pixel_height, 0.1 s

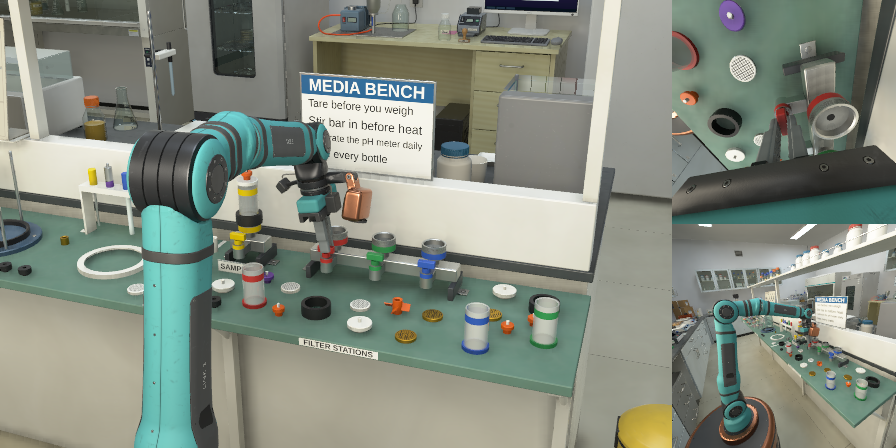R -29 703 1574, 17 98 -6, 36 -1 93, 11. Camera 796, 0 38 92, 100 1 0

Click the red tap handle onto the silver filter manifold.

R326249081500500500489
